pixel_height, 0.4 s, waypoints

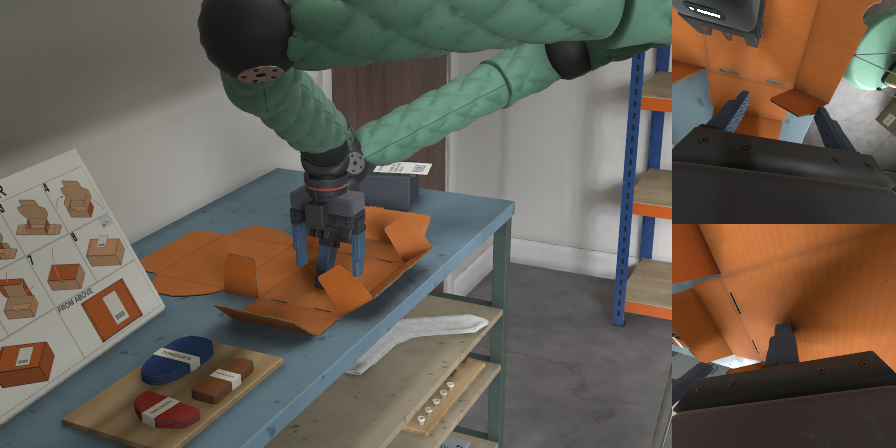R -41 708 1625, -21 90 -37, 43 43 80, 0. L -26 632 1526, 1 100 0, 88 -1 -47, 91. Base. Camera 724, -1 35 94, 100 2 0

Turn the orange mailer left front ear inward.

R322285007500500499500 L295257088501500501499 B500500500
